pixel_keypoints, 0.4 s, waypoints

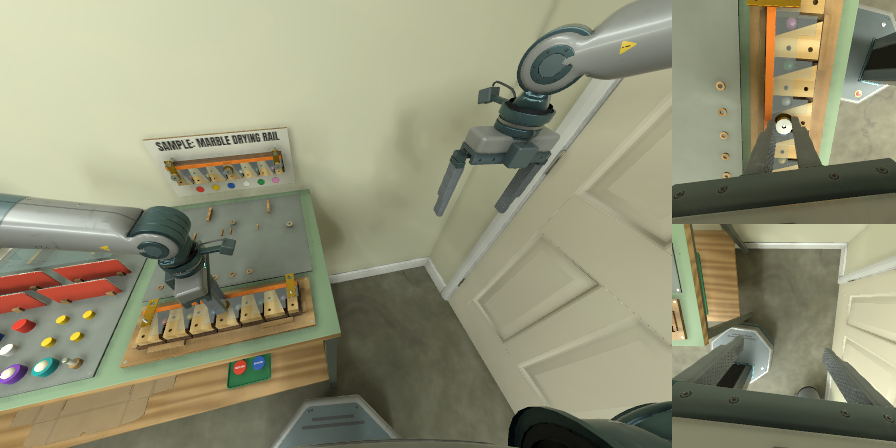R 290 -36 481, 0 70 71, 100 -5 5, 128. L -289 196 556, 0 70 71, 41 65 -64, 25. Base. Camera 597, 0 -70 -72

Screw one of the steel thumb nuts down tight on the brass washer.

R662398501 L363578498393623510375609490 B500500500
